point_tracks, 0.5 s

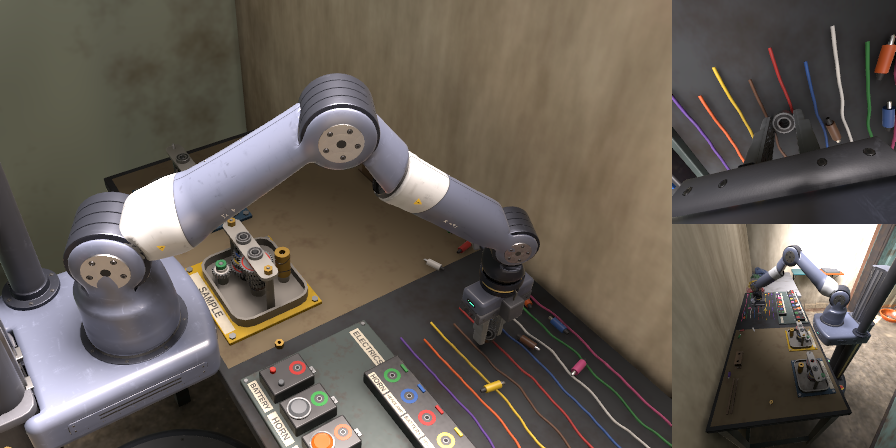R 260 184 1164, 0 74 67, 85 -35 40, 27. Base. Camera 939, 1 -75 -67
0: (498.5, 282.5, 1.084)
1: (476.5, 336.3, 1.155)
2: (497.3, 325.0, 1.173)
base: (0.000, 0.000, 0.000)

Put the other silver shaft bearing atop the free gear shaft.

0: (470.8, 247.8, 1.073)
1: (456.1, 301.2, 1.149)
2: (465.9, 296.3, 1.158)
